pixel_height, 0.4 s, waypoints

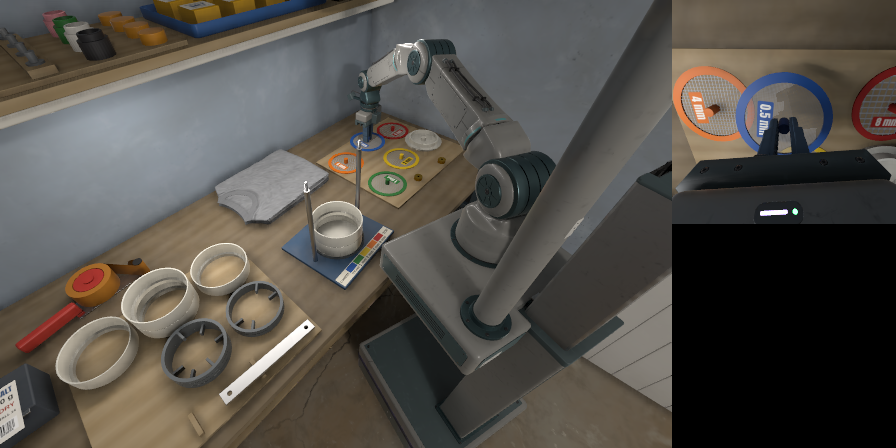R 107 668 1107, 0 100 -1, 61 1 79, 15. Base. Camera 736, -2 73 69, 100 3 0

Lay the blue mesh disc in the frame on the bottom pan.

R351153085499500500486 B500500500
